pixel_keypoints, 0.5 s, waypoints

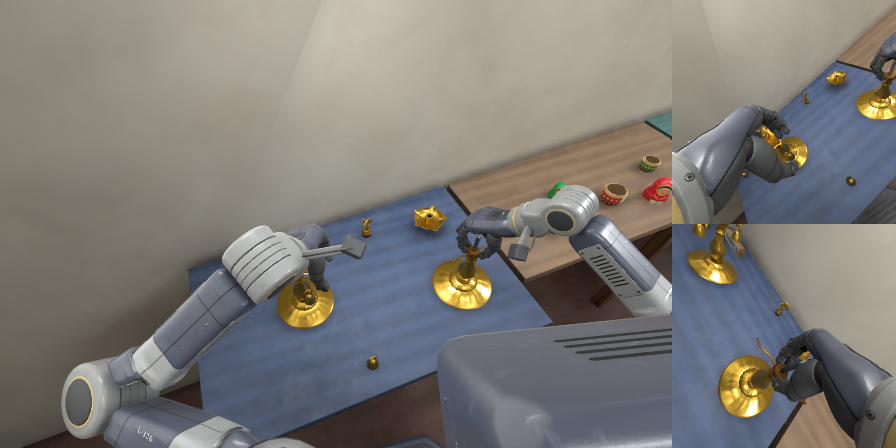R 311 58 810, 7 62 78, -74 -50 46, 22, tips 15 28 124, 24 64 125, 6 65 125, -10 43 56, -22 42 51. L -21 82 635, 26 61 75, 4 77 -64, 44, tips 15 -17 124, 23 -76 125, 7 -77 125, -10 -40 66, -21 -39 60. Base. Camera 842, -8 -63 -77

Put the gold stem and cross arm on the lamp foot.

R650486501648548496625528505t501491500i500509500m501510500r500498504l500498504 L465507500t500500500i500500500r500500500l500500500 B500500500
